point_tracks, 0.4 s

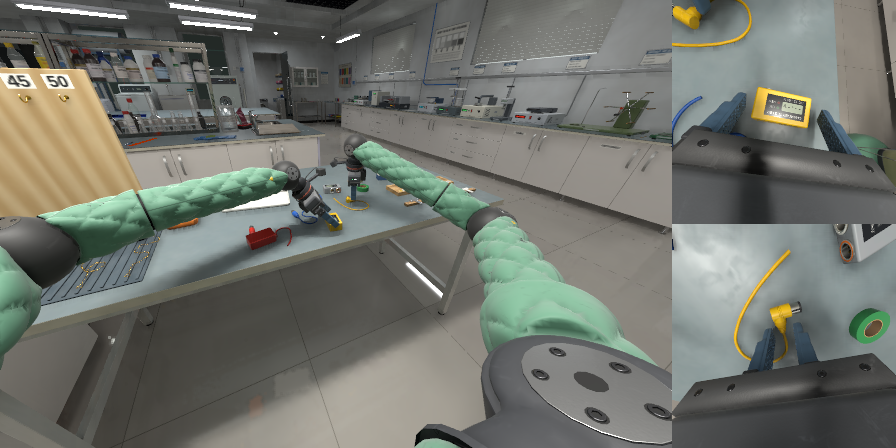R 74 -123 946, 1 76 66, 8 -65 75, 27. L -18 -28 779, 63 55 54, 28 50 -82, 100. Camera 419, 0 -86 -52
0: (353.7, 167.9, 0.868)
1: (352.4, 197.1, 0.929)
2: (352.6, 190.9, 0.964)
10: (305.6, 193.4, 0.713)
11: (334.6, 223.5, 0.729)
12: (325.7, 207.3, 0.828)

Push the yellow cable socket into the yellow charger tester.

0: (353.7, 172.9, 0.878)
1: (352.4, 201.5, 0.939)
2: (352.6, 195.2, 0.974)
10: (305.9, 199.0, 0.723)
11: (334.5, 228.6, 0.739)
12: (325.7, 212.1, 0.838)
